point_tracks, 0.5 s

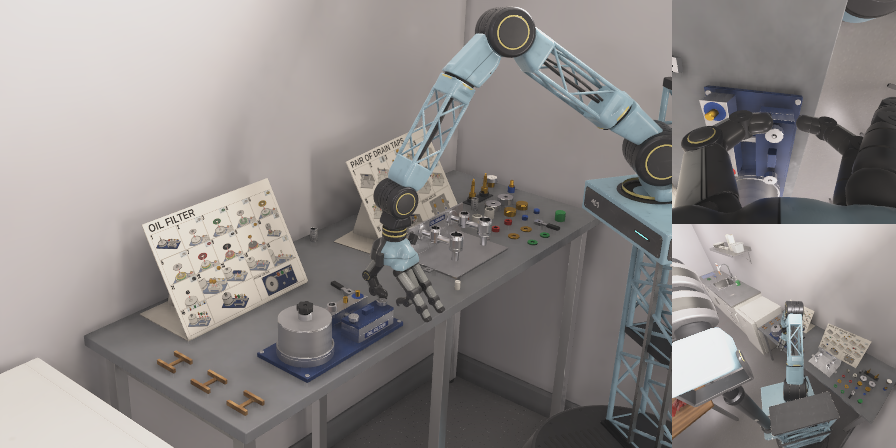R 138 191 2360, -1 91 41, 78 27 -56, 28, tips 0 -26 157, 30 123 159, 0 26 160, -30 125 157. Base. Camera 1209, 1 -91 -41
0: (392.3, 256.6, 2.310)
1: (382.6, 296.8, 2.373)
2: (398.3, 302.9, 2.346)
3: (0.000, -0.026, 0.157)
4: (0.030, 0.123, 0.159)
5: (0.000, 0.026, 0.160)
6: (-0.030, 0.125, 0.157)
base: (0.000, 0.000, 0.000)

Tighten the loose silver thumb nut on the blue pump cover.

0: (382.8, 258.9, 2.301)
1: (371.4, 300.9, 2.356)
2: (391.5, 303.7, 2.344)
3: (0.000, -0.029, 0.158)
4: (0.030, 0.125, 0.156)
6: (-0.030, 0.124, 0.157)
